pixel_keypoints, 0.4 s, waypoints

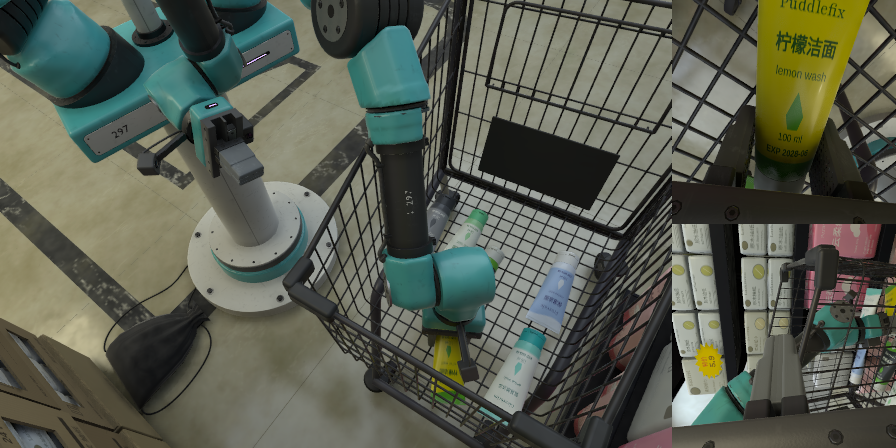R -120 -72 586, 63 67 -40, -14 60 79, 0. L 197 197 767, 9 64 77, -99 -6 16, 42. Camera 1295, -13 -56 -82

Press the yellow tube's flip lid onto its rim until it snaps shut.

R370337496416402493414422497 L628563404592635397627633414
